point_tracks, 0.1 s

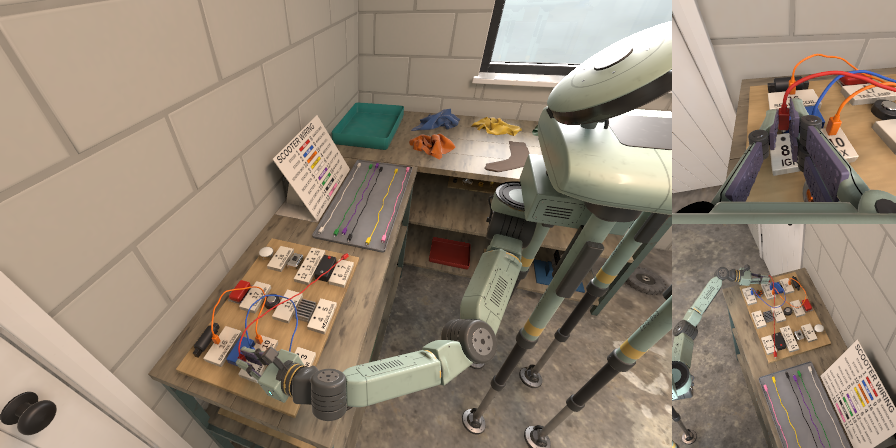R -212 324 758, -81 -1 59, 49 -58 66, 12. Base. Camera 812, -5 -76 -64
0: (281.6, 373.8, 0.687)
1: (241.2, 365.0, 0.747)
2: (250.3, 353.4, 0.768)
base: (0.000, 0.000, 0.000)

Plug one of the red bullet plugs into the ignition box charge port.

0: (282.6, 377.1, 0.694)
1: (243.4, 367.0, 0.756)
2: (250.8, 357.4, 0.773)
